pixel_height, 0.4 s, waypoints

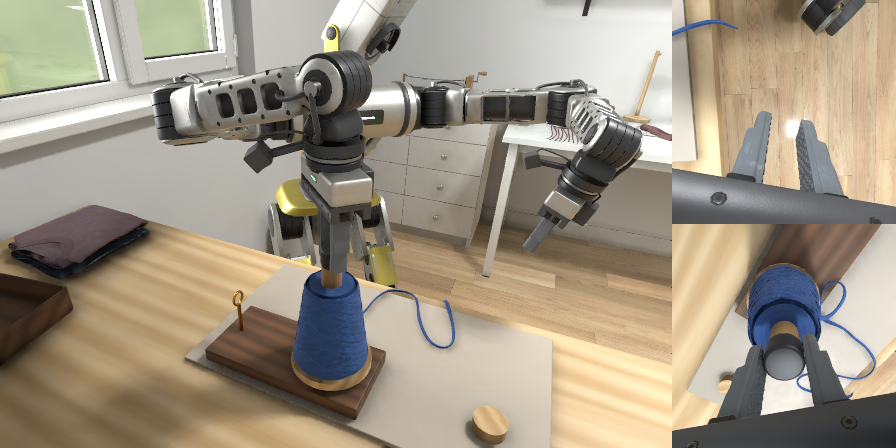R 1 280 458, 0 100 1, -36 -1 93, 31. L 365 373 667, -26 94 21, 63 0 77, 23. Base. Camera 495, 1 46 89, 100 -2 0

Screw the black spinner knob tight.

R332254215500602500485 L533240122 B500500500
